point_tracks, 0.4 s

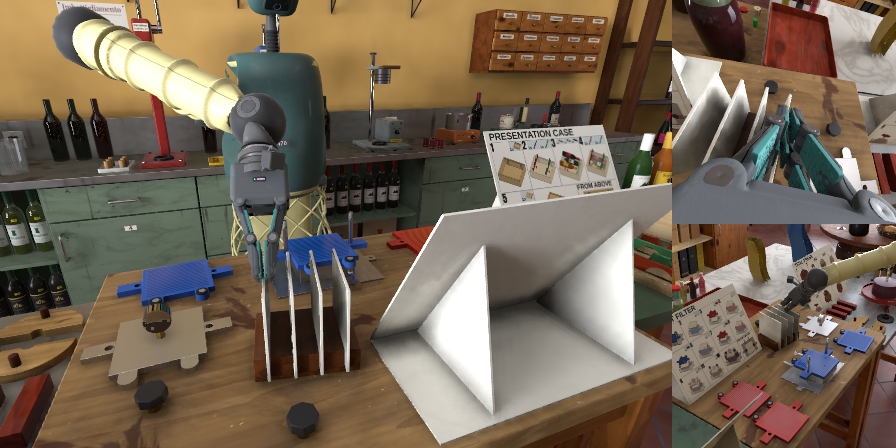R -98 58 502, 10 94 -33, -99 5 -15, 3. Base. Camera 388, 0 -93 -36
0: (259.7, 185.5, 0.542)
1: (271.0, 265.1, 0.504)
2: (253.9, 266.2, 0.500)
base: (0.000, 0.000, 0.000)

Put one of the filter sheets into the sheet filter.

0: (257.2, 146.8, 0.532)
1: (267.4, 225.2, 0.493)
2: (252.0, 225.9, 0.490)
